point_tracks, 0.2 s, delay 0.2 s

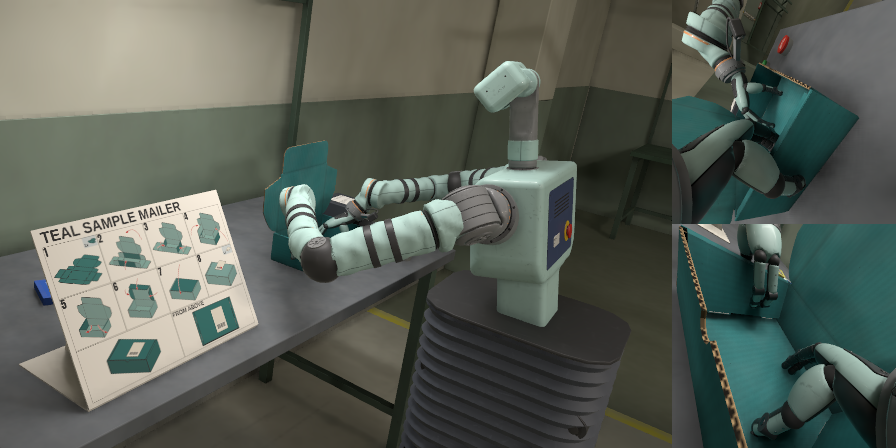R -13 71 1809, -15 96 22, -99 -15 -3, 71, tips 13 -3 104, 17 80 105, 4 80 103. L -99 78 1675, -37 82 43, -50 21 -84, 35, tips 13 -18 104, 18 -66 105, 3 -65 105. Base. Camera 1441, 14 -94 -32
0: (336.6, 207.3, 1.783)
1: (346.0, 250.3, 1.811)
2: (314.5, 245.7, 1.808)
3: (0.013, -0.003, 0.104)
4: (0.017, 0.080, 0.105)
5: (0.004, 0.080, 0.103)
10: (313.7, 214.8, 1.624)
11: (291.6, 255.1, 1.652)
12: (303.2, 249.9, 1.698)
13: (0.013, -0.018, 0.104)
14: (0.018, -0.066, 0.105)
15: (0.003, -0.065, 0.105)
base: (0.000, 0.000, 0.000)

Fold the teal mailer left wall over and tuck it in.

0: (336.2, 211.5, 1.787)
1: (345.4, 254.2, 1.815)
2: (314.9, 249.9, 1.812)
3: (0.013, -0.001, 0.104)
5: (0.004, 0.080, 0.105)
10: (312.3, 217.1, 1.633)
11: (291.5, 258.0, 1.654)
12: (300.5, 255.2, 1.692)
13: (0.013, -0.024, 0.103)
14: (0.018, -0.059, 0.104)
15: (0.003, -0.060, 0.105)
